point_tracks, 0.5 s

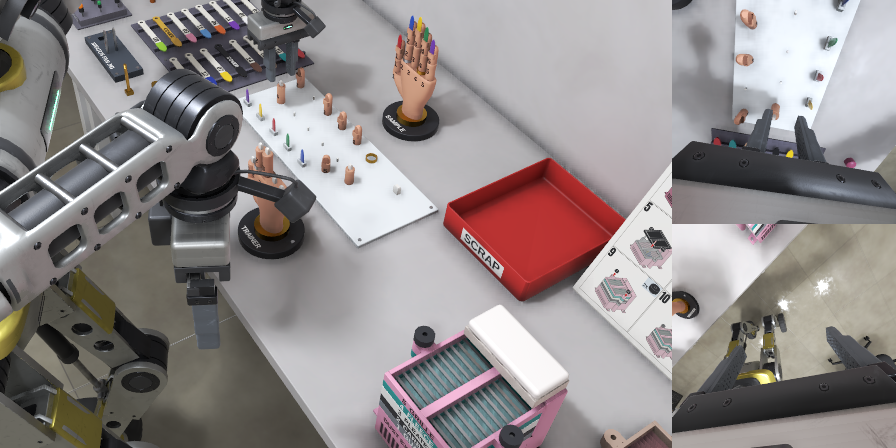R -123 61 766, -6 69 72, 10 72 -68, 110. L -102 -284 1460, -6 69 72, -84 36 -41, 32. Base. Camera 1758, 6 -69 -72
0: (199.7, 197.3, 0.680)
1: (208.5, 236.4, 0.811)
2: (207.3, 340.7, 0.722)
10: (280.2, 12.5, 1.374)
11: (267.5, 73.8, 1.450)
12: (291.7, 66.0, 1.471)
base: (0.000, 0.000, 0.000)

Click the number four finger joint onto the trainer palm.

0: (199.7, 197.6, 0.680)
1: (208.5, 236.7, 0.811)
2: (207.2, 341.0, 0.722)
10: (281.0, 11.9, 1.399)
11: (268.6, 72.1, 1.475)
12: (292.4, 64.4, 1.496)
